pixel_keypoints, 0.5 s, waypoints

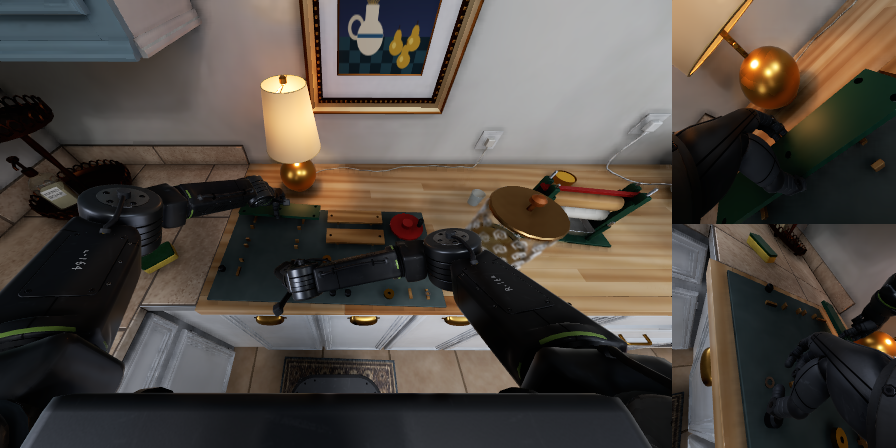R -140 179 653, 0 61 79, -68 -58 45, 15, tips 14 20 90, 14 59 91, 5 37 63, -8 33 56, -18 33 51. L -202 -56 806, 0 61 79, -5 79 -61, 55, tips 12 -5 104, 20 -72 105, 6 -72 105, -9 -36 47, -18 -35 43. Base. Head 0 52. Camera 663, 0 -61 -79

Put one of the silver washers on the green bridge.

R445569552457603543449588547t500500500i500500500m500501500r500500500l500500500 L436437498441484504446466493t502478498i499513499m500510498r500500500l500500500 B500500500
